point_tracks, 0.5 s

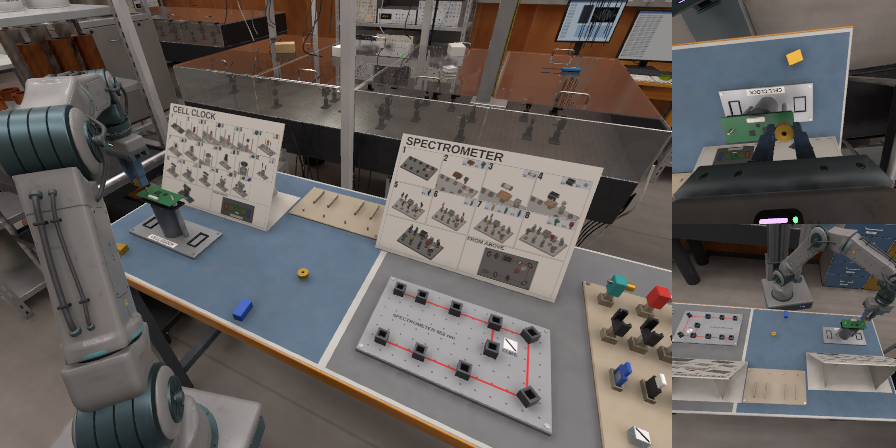R -502 -112 829, 2 78 63, -90 -27 36, 24. Base. Camera 595, -1 -78 -62
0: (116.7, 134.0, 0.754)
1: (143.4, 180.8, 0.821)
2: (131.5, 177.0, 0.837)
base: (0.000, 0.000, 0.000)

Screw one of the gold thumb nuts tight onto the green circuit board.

0: (124.1, 140.6, 0.773)
1: (148.2, 185.6, 0.841)
2: (138.3, 182.4, 0.854)
